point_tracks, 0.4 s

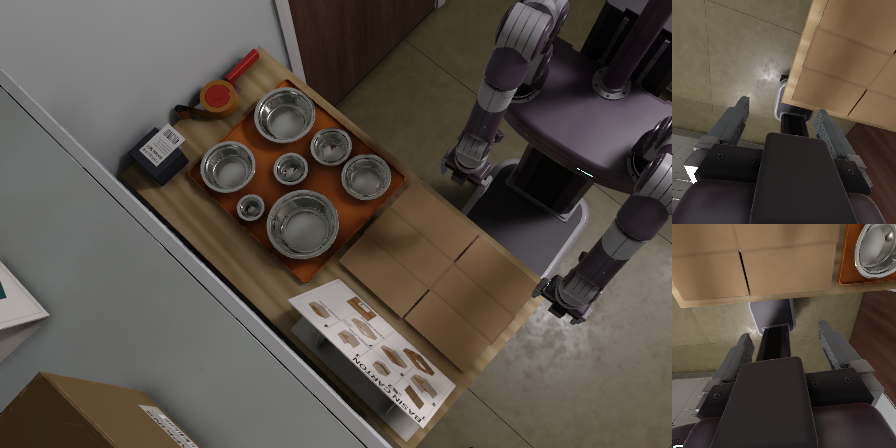R 315 -108 1659, 7 30 95, -79 -57 23, 94. L 515 190 1568, 7 30 95, -79 -57 23, 94. Base. Camera 2649, -7 -30 -95
0: (468.2, 160.5, 1.545)
1: (481.7, 192.1, 1.646)
2: (443.3, 166.6, 1.673)
10: (568.7, 293.9, 1.454)
11: (534.3, 289.7, 1.582)
12: (576.5, 318.8, 1.555)
base: (0.000, 0.000, 0.000)

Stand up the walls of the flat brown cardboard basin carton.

0: (468.0, 160.7, 1.545)
1: (481.6, 192.4, 1.646)
2: (443.1, 166.9, 1.673)
10: (568.6, 294.2, 1.454)
11: (534.1, 290.0, 1.582)
12: (576.4, 319.0, 1.555)
base: (0.049, 0.048, -0.092)
